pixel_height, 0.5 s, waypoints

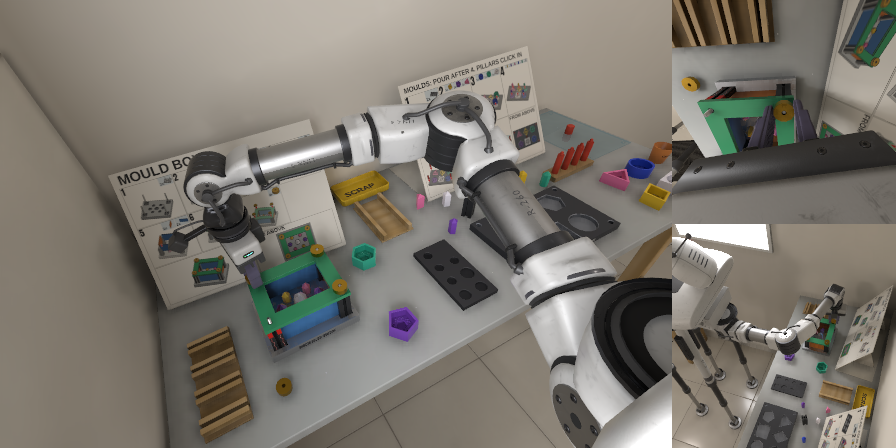R -216 491 412, 0 100 0, -59 0 81, 27. Base. Camera 597, -7 67 74, 99 11 0

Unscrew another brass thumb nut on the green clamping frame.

R251274105500438500473 B500500500
